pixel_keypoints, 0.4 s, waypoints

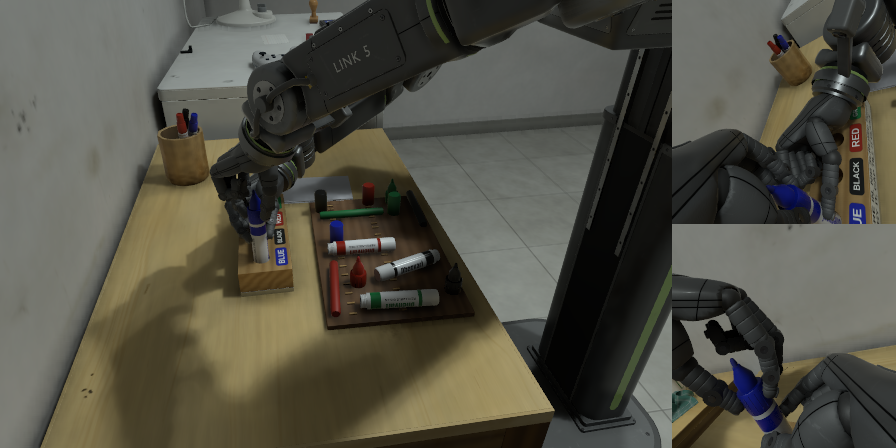R -104 13 666, 31 76 -57, -94 18 -28, 6, tips 13 27 104, 13 53 105, 6 38 53, -9 36 47, -18 35 43. L -104 -17 640, 2 85 53, 76 34 -56, 14, tips 16 -26 104, 20 -54 105, 5 -52 105, -8 -33 49, -18 -33 44. Base. Camera 1195, -1 -84 -54

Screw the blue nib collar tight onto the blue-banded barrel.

R404420501430510499415515501t505535481i507466481m500500500r500500500l500500500 L415344502423483501418472496t494486495i499510497m501504498r500499498l500499499 B501500500
